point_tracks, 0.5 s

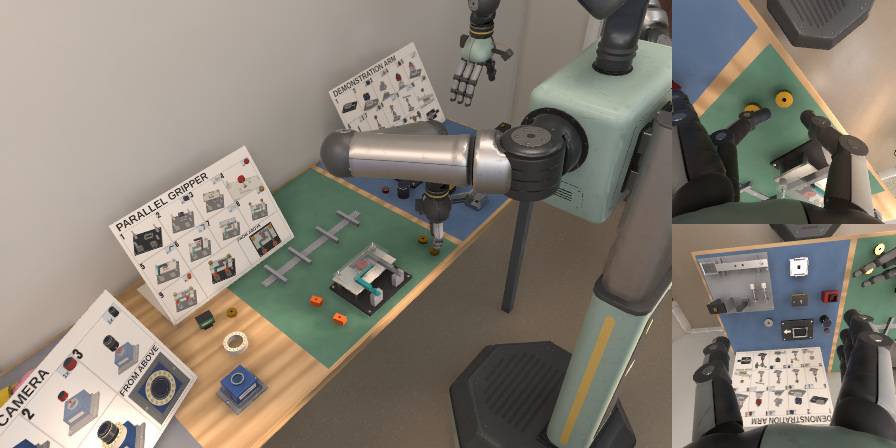R 381 -372 1483, 9 74 67, -69 53 -49, 126, tips 0 -75 145, 23 74 147, 0 74 147, -23 74 147. L 265 34 1469, 9 74 66, 2 67 -75, 34, tips 0 29 145, 23 -102 130, 0 -23 146, -23 -99 133. Base. Camera 1098, -9 -74 -67
0: (479.3, 43.2, 1.402)
1: (490.6, 74.9, 1.518)
2: (459.9, 96.9, 1.447)
3: (0.000, -0.075, 0.145)
4: (0.023, 0.074, 0.147)
5: (0.000, 0.074, 0.147)
6: (-0.023, 0.074, 0.147)
10: (435.4, 201.4, 1.389)
11: (435.5, 242.7, 1.449)
12: (432.4, 229.1, 1.489)
13: (0.000, 0.029, 0.145)
14: (0.023, -0.102, 0.130)
15: (0.000, -0.023, 0.146)
16: (-0.023, -0.099, 0.133)
base: (0.000, 0.000, 0.000)

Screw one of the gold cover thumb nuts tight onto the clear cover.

0: (479.3, 43.2, 1.402)
1: (490.6, 74.9, 1.518)
2: (459.9, 97.0, 1.447)
10: (435.7, 212.4, 1.413)
11: (435.9, 252.8, 1.472)
12: (432.7, 238.7, 1.514)
13: (0.000, 0.027, 0.145)
14: (0.023, -0.104, 0.128)
15: (0.000, -0.026, 0.147)
16: (-0.023, -0.102, 0.129)
